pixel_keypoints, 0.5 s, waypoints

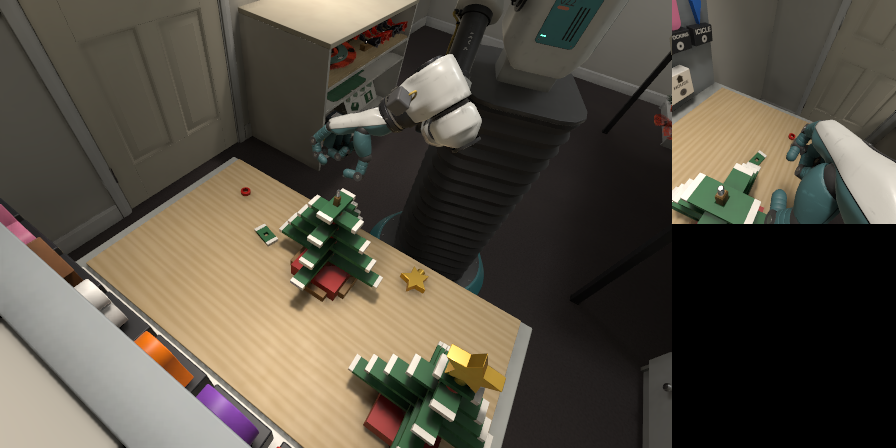R -5 -94 601, -32 80 51, -83 -50 26, 22, tips 16 21 107, 17 72 108, 7 44 74, -10 40 66, -21 39 60. Base. Camera 637, 11 -63 -77

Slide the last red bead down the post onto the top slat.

R453353726446434709430419705t500500500i500500500m500500500r500500500l500500500 B500500500
